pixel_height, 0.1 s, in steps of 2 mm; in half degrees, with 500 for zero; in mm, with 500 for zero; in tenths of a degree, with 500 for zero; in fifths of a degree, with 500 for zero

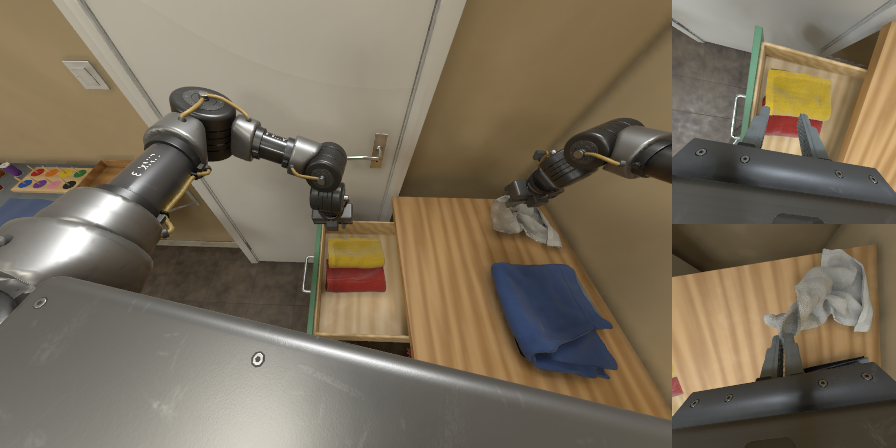R 549 544 443, 15 95 28, 99 -15 0, 5. L -1 596 397, 8 96 26, 100 -7 -5, 39. Base. Head 12 56. Camera 1533, 0 83 56, 100 0 0

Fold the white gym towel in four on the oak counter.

R517194516497489499495 L335224468 B500500500 E500499
